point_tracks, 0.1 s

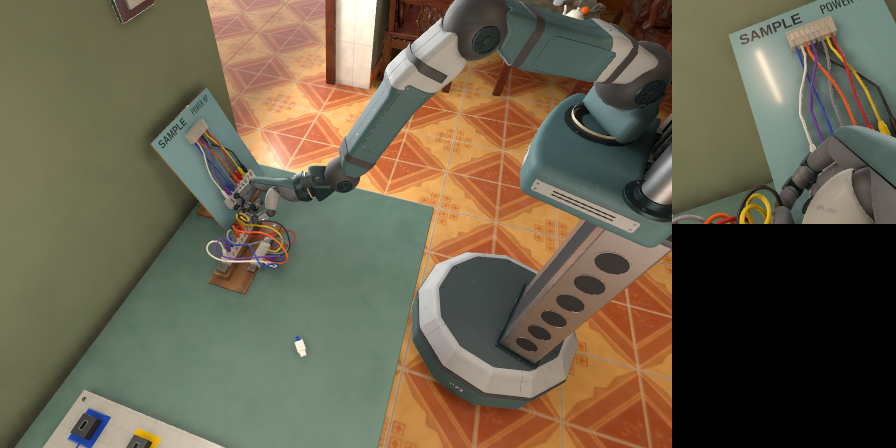R -203 -12 823, -63 78 -5, -74 -57 35, 0, tips 18 38 105, 19 52 107, 6 44 67. Base. Camera 704, 1 -62 -78
0: (275.6, 174.3, 0.829)
1: (243.2, 220.3, 0.820)
2: (237.1, 215.0, 0.827)
3: (0.018, 0.038, 0.105)
4: (0.019, 0.052, 0.107)
5: (0.006, 0.044, 0.067)
base: (0.000, 0.000, 0.000)

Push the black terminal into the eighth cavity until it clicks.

0: (275.8, 176.4, 0.833)
1: (243.5, 222.2, 0.823)
2: (237.4, 216.9, 0.830)
3: (0.021, 0.062, 0.088)
4: (0.024, 0.030, 0.089)
5: (0.006, 0.044, 0.064)
